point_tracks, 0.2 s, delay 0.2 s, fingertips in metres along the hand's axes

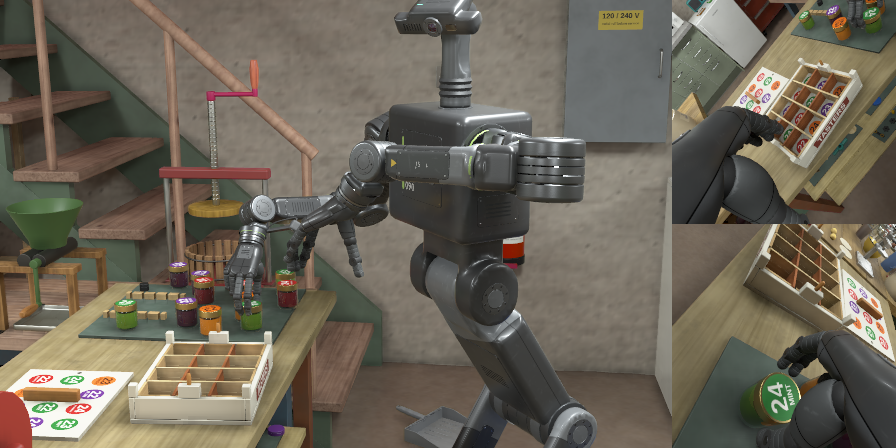R -196 185 2139, 1 97 23, -26 23 -94, 65, tips 15 7 125, 24 87 125, 6 87 125, -10 40 66, -21 39 59. L -13 75 1626, 2 97 23, 87 10 -48, 96, tips 15 12 123, 21 -106 124, 4 -106 125, -13 -107 122, -28 -104 102. Base. Camera 740, -2 -97 -23
0: (247.9, 253.0, 2.111)
1: (256.1, 297.8, 2.178)
2: (243.2, 309.1, 2.099)
3 thumb: (0.015, 0.007, 0.125)
4 index: (0.024, 0.087, 0.125)
5 middle: (0.006, 0.087, 0.125)
6 ring: (-0.010, 0.040, 0.066)
7 little: (-0.021, 0.039, 0.059)
10: (326.3, 198.5, 1.598)
11: (356.9, 269.7, 1.598)
12: (299.4, 261.8, 1.653)
13 thumb: (0.015, 0.012, 0.123)
14 index: (0.021, -0.106, 0.124)
15 middle: (0.004, -0.106, 0.125)
16 ring: (-0.013, -0.107, 0.122)
17 little: (-0.028, -0.104, 0.102)
base: (0.000, 0.000, 0.000)

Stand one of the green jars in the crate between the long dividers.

0: (248.0, 253.3, 2.111)
1: (255.2, 298.9, 2.172)
2: (244.4, 308.5, 2.105)
3 thumb: (0.015, 0.014, 0.125)
4 index: (0.024, 0.078, 0.125)
5 middle: (0.006, 0.078, 0.125)
10: (326.2, 198.6, 1.598)
11: (356.9, 269.7, 1.598)
12: (299.3, 261.8, 1.654)
